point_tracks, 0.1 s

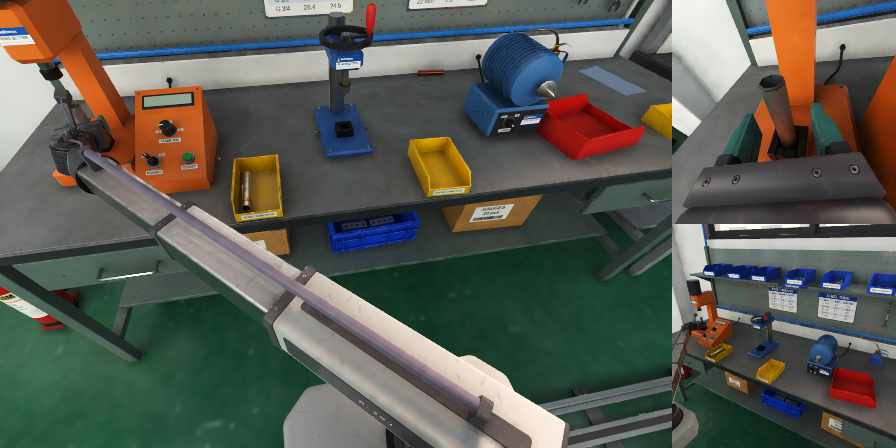R -632 -247 782, -41 -57 71, 91 -32 27, 62. Base. Camera 556, 0 -65 -76
0: (78.4, 144.5, 0.697)
1: (68.5, 129.9, 0.771)
2: (104.6, 122.3, 0.793)
base: (0.000, 0.000, 0.000)

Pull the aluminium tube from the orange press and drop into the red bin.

0: (78.3, 144.5, 0.697)
1: (77.5, 127.9, 0.776)
2: (95.9, 124.1, 0.787)
